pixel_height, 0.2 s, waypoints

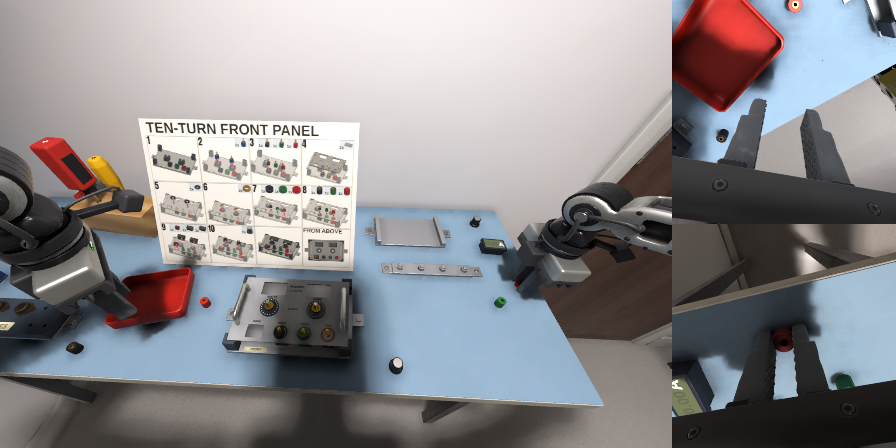R 381 459 280, 0 100 0, -6 0 -100, 16. L -311 343 180, 0 100 0, 66 0 -75, 31. Base. Head 0 46. Camera 473, 0 72 70, 100 0 0

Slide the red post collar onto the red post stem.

R526276036500500500484 L112299134501486500500 B500500500
